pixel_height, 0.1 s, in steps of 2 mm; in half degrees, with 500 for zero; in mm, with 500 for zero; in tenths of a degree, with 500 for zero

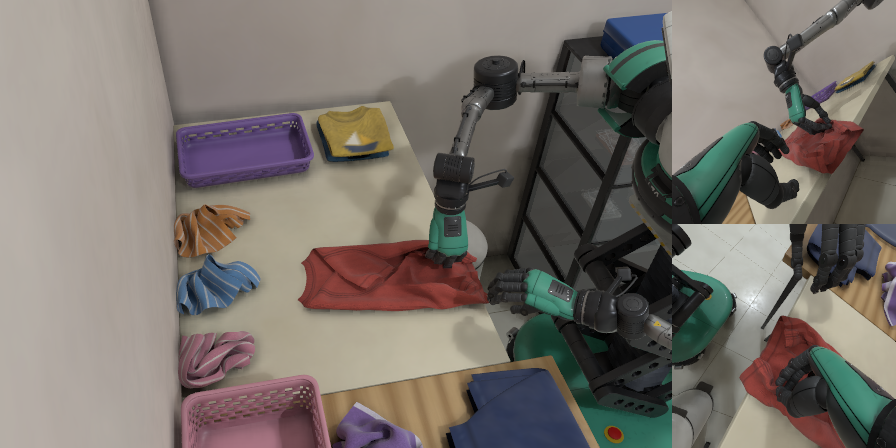R 235 977 937, -3 87 48, 7 49 -87, 0, tips 16 45 121, 21 58 125, 4 56 124, -13 53 122, -28 55 109. L 321 943 776, -54 79 30, 69 62 -38, 40, tips 15 -20 124, 21 -74 125, 4 -75 125, -12 -75 121, -27 -77 110. Base. Camera 1772, 0 69 72, 100 0 0

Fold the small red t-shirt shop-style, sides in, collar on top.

R448251395502500500500t501508497i499492497m500498499r500501500l500500500 L506298414500500500501t500500500i500500500m500500500r500500500l500500500 B500500500
